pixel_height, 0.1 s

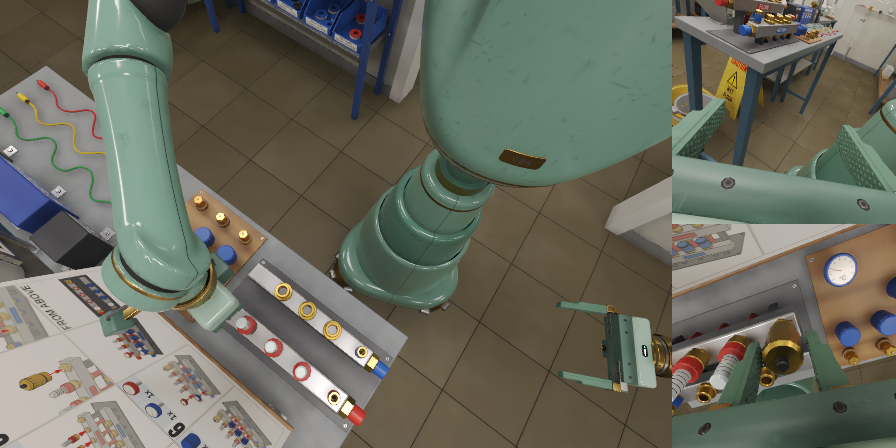R -151 533 90, 0 100 0, -74 0 68, 43. L 451 619 41, -96 21 19, 18 -6 98, 110. Base. Camera 673, 5 92 38, 100 -6 0

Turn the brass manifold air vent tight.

R217300139499440501500 L566338054
